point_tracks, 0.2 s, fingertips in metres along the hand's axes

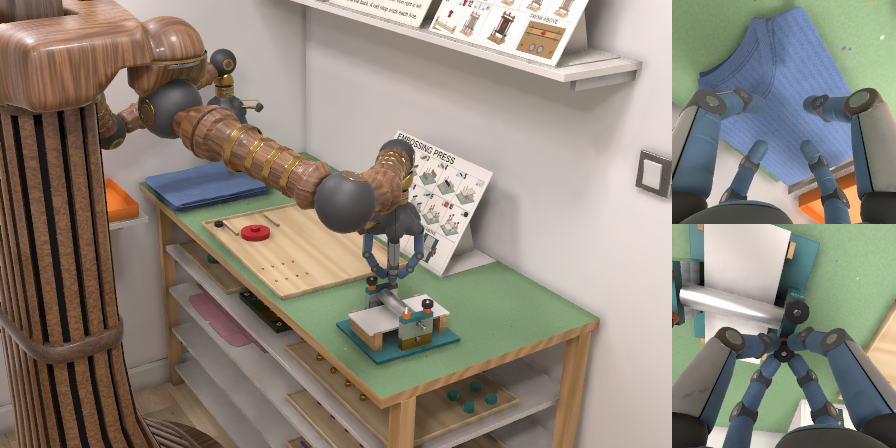R 131 111 2013, -1 91 41, 3 -41 91, 20, tips 0 -20 178, 20 -1 178, 1 20 178, -20 1 178. L -348 -237 2756, -1 92 40, 63 32 -71, 70, tips 0 45 179, 45 0 179, 0 -45 179, -45 0 179. Base. Camera 1030, 1 -92 -40
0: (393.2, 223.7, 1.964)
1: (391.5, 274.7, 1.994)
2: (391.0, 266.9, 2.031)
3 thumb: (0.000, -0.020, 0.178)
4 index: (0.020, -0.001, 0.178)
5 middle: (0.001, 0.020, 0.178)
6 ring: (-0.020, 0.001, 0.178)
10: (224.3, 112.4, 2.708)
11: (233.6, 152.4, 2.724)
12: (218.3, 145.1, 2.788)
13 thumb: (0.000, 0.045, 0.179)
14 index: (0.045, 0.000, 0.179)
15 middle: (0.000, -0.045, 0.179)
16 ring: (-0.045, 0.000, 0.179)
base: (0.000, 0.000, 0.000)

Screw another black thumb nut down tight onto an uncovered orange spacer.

0: (393.0, 224.3, 1.965)
1: (389.0, 273.5, 2.003)
2: (393.2, 269.1, 2.024)
3 thumb: (0.000, -0.012, 0.174)
4 index: (0.009, -0.001, 0.173)
5 middle: (0.000, 0.008, 0.172)
6 ring: (-0.010, 0.001, 0.173)
10: (224.3, 112.4, 2.708)
11: (233.5, 152.4, 2.724)
12: (218.3, 145.1, 2.788)
